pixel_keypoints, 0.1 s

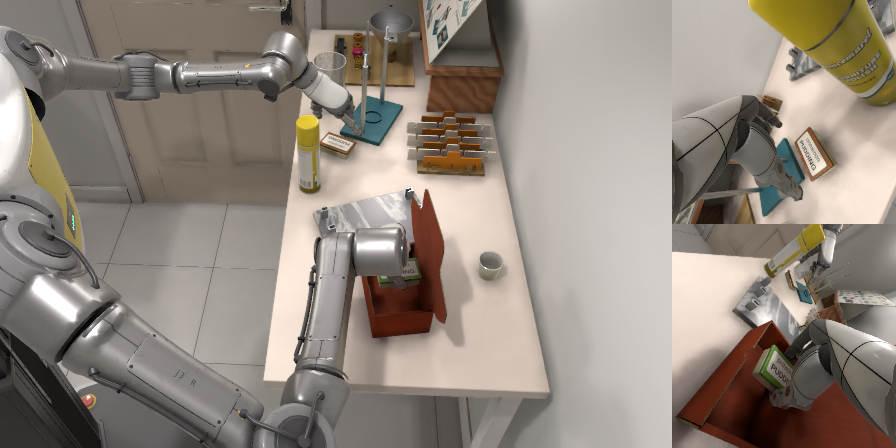R 119 89 1163, 37 59 72, -11 -74 66, 30, tips 13 17 134, 17 77 136, 7 49 68, -11 47 60. L 4 -244 1466, 18 38 91, -87 -37 32, 68, tips 9 7 134, 17 -108 135, 6 -47 80, -11 -43 72. Base. Camera 1011, 0 -67 -74

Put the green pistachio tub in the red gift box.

R542529523562590526559569517t501513499i501487497m500500500r500500500 L492326518487358515515373518t500500500m500500500r501500500 B500500500
